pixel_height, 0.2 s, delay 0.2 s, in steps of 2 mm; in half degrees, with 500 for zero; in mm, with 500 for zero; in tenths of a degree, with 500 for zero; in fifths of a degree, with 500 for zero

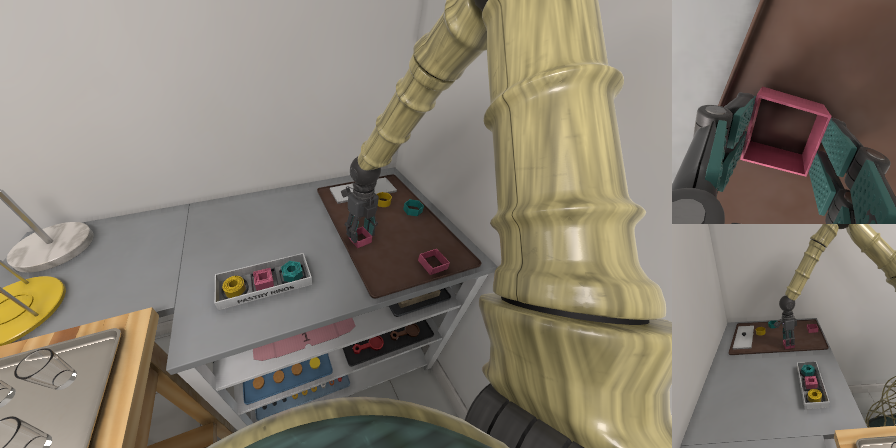R 83 595 646, 0 100 -2, 88 1 48, 57. Base. Head -24 41. Camera 1479, 0 66 75, 100 0 0

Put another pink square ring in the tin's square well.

R358223461500500500496 B500500500
